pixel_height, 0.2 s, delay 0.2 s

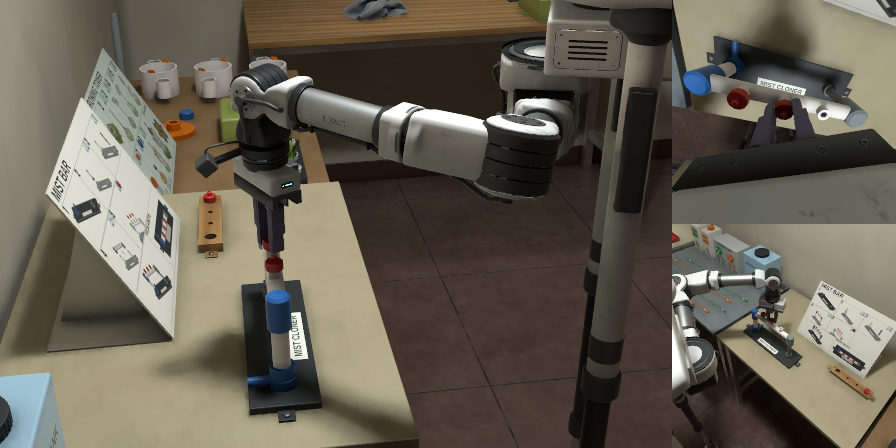R -112 622 1193, 0 100 0, -56 0 83, 24. Base. Camera 803, -1 45 89, 100 3 0

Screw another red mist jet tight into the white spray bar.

R270238181501604501497 B500500500
